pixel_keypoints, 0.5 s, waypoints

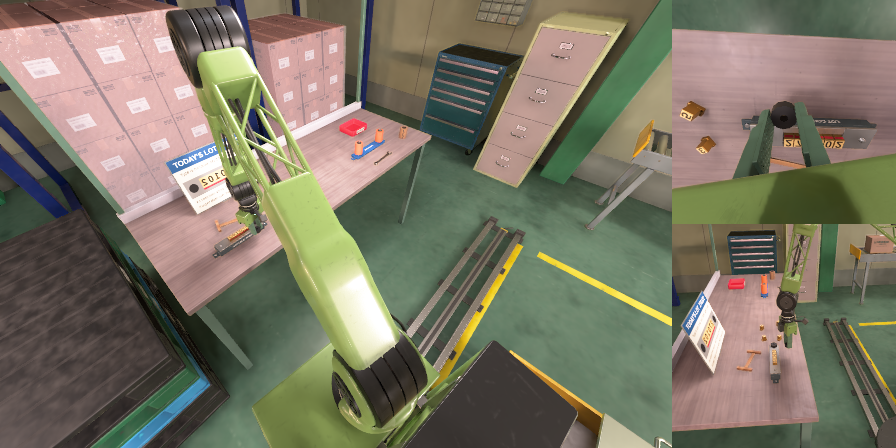R -328 28 1096, 0 68 73, -44 66 -61, 28. Base. Camera 886, 0 -68 -73

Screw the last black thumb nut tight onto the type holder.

R386486468396512469394522473 B500500500
